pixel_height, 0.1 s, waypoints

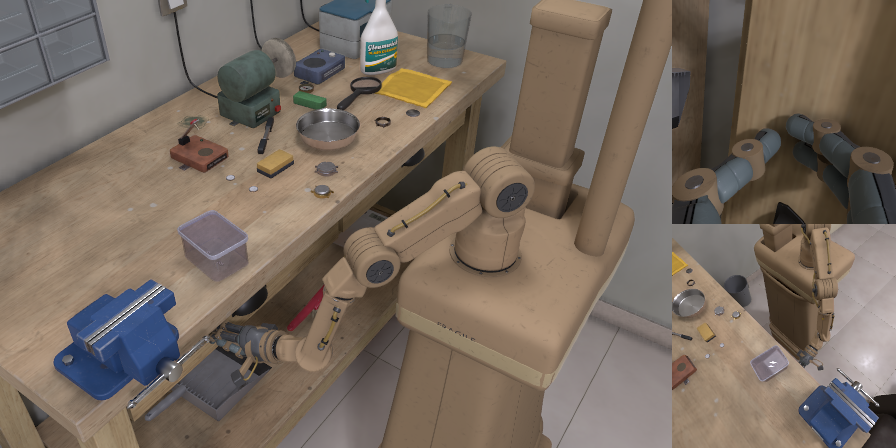R -228 977 863, -82 36 45, -40 -92 0, 5, tips 0 -9 122, 10 8 123, -10 12 124. Camera 1007, 0 63 78, 100 1 0

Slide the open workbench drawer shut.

R214336030500500501502t500500500i500500500m500503501
